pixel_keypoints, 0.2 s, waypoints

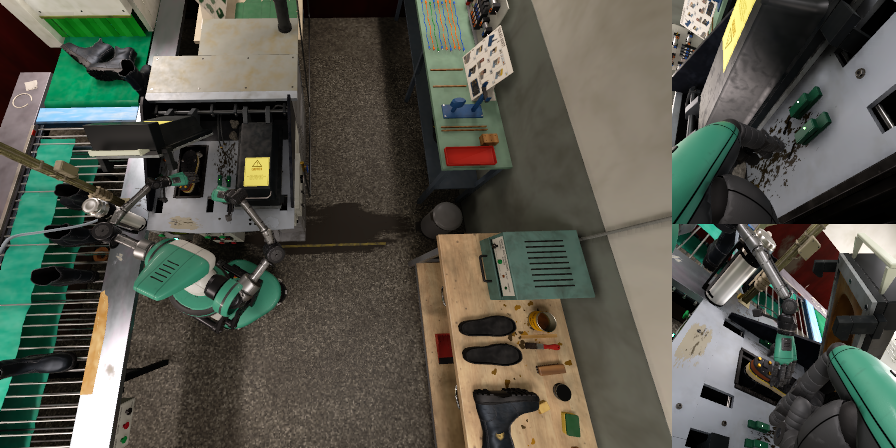R -570 -117 1327, -20 8 98, -95 -27 -17, 0, tips 21 44 81, 17 48 125, 7 44 74, -10 40 66, -22 38 60. L -924 -264 1649, -12 -16 98, -97 22 -8, 96, tips 15 12 123, 21 -104 125, 4 -106 125, -12 -107 122, -28 -105 102. Base. Camera 2448, 1 -27 -96

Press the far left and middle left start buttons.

R381457499389465499385463499t501501500i500500500m500500500r500500500l500500500 L344436500343439500362433500t500500501i500498499m500501500r500500500l500501501 B492489529
